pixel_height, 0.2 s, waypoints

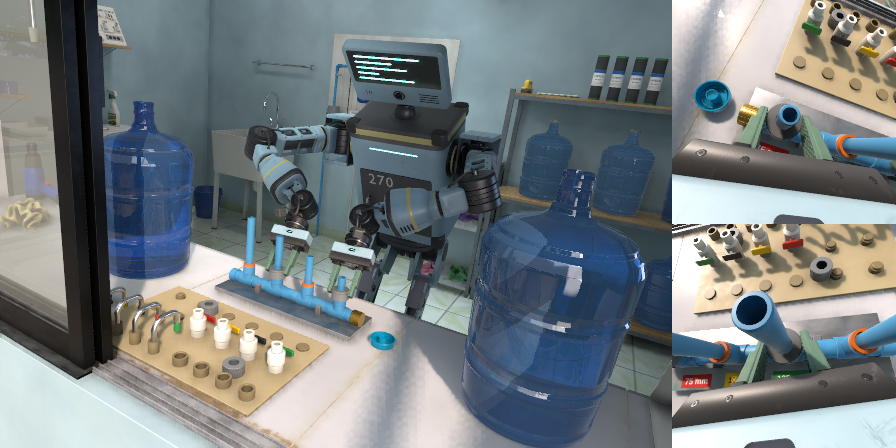R -111 512 1212, -26 74 -62, -92 0 39, 44. L 63 514 1112, -25 75 -62, -93 0 37, 45. Base. Camera 608, 3 29 96, 100 -10 0

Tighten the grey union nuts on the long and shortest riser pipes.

R277268096500549500490 L341290095500549501490 B500500500
